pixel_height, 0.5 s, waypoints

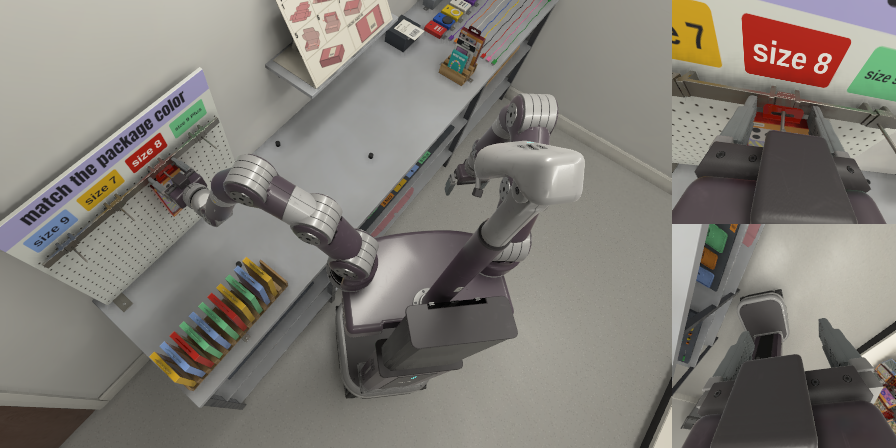R 447 1220 690, 0 100 0, 99 0 11, 94. L -455 1035 626, -76 19 62, 63 0 77, 74. Base. Camera 1435, 2 91 42, 100 -2 0

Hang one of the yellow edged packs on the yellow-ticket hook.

R462188215 L183187399500490498500 B500500500
